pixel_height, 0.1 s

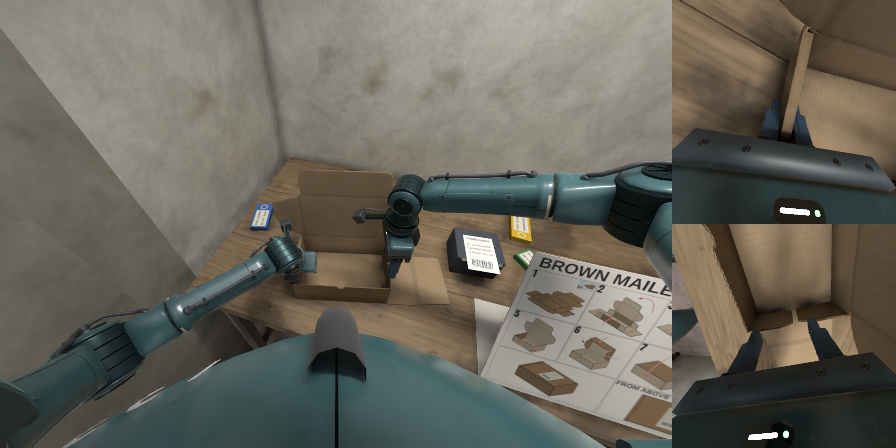R 130 522 350, -1 100 -2, 3 2 100, 64. L -100 603 387, 2 89 45, 100 0 -5, 13. Base. Head 0 48. Camera 631, 0 74 67, 100 0 0

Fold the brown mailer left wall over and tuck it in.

R392265111500526500460 L299265028500500500494 B500500500 E499500
